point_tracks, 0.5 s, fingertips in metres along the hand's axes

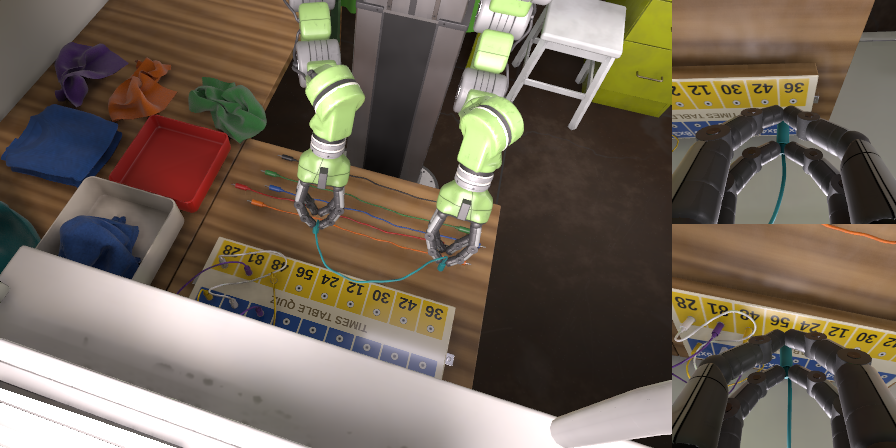R -37 -17 878, -14 75 64, 99 15 5, 0, tips 18 -5 146, 18 7 146, -18 11 148, -18 -7 147. L 208 54 845, -15 82 55, 94 29 -18, 0, tips 18 5 146, 18 -8 146, -18 -10 147, -18 8 146. Base. Camera 942, 2 -48 -88
0: (323.9, 163.1, 0.801)
1: (311.1, 213.7, 0.878)
2: (321.2, 215.2, 0.879)
3 thumb: (0.018, -0.005, 0.146)
4 index: (0.018, 0.007, 0.146)
5 middle: (-0.018, 0.011, 0.148)
6 ring: (-0.018, -0.007, 0.147)
10: (465.0, 197.3, 0.780)
11: (450.7, 253.4, 0.843)
12: (440.2, 250.2, 0.847)
13 thumb: (0.018, 0.005, 0.146)
14 index: (0.018, -0.008, 0.146)
15 middle: (-0.018, -0.010, 0.147)
16 ring: (-0.018, 0.008, 0.146)
base: (0.000, 0.000, 0.000)

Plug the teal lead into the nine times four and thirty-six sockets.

0: (376.1, 200.8, 0.773)
1: (360.4, 254.3, 0.841)
2: (371.0, 256.3, 0.839)
3 thumb: (0.018, -0.002, 0.145)
4 index: (0.018, 0.003, 0.144)
5 middle: (-0.018, 0.004, 0.145)
6 ring: (-0.018, 0.000, 0.144)
10: (467.0, 238.2, 0.771)
11: (451.5, 292.9, 0.832)
12: (440.9, 289.7, 0.834)
13 thumb: (0.018, 0.003, 0.145)
14 index: (0.018, -0.004, 0.145)
15 middle: (-0.018, -0.004, 0.144)
16 ring: (-0.018, 0.003, 0.144)
